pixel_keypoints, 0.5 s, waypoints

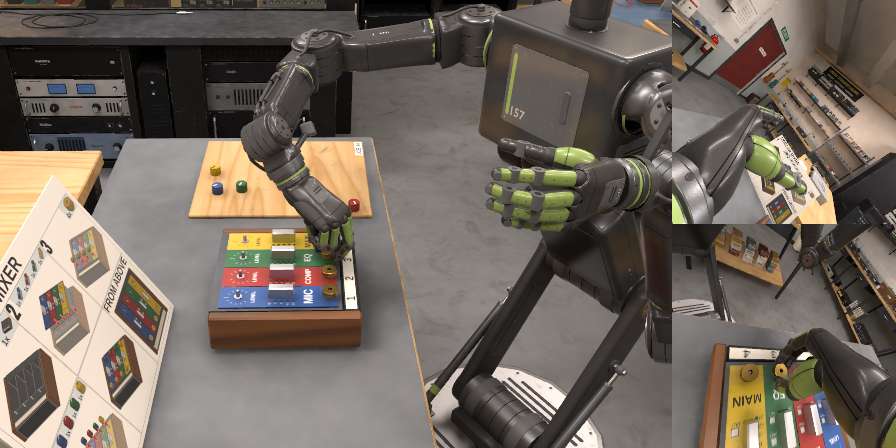R -14 42 1181, -1 82 57, 88 28 -38, 18, tips 14 30 124, 24 63 125, 6 63 125, -10 40 64, -21 39 57. L 189 -69 766, -95 -25 18, 28 -41 87, 96, tips 15 12 123, 21 -106 124, 4 -106 125, -13 -107 122, -28 -104 102. Base. Camera 782, 2 -83 -55

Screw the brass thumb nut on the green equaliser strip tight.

R491446501491529501493541498t503514496i499494498m500493497r500501494l500501495 L776444501670381501663433501 B500500500
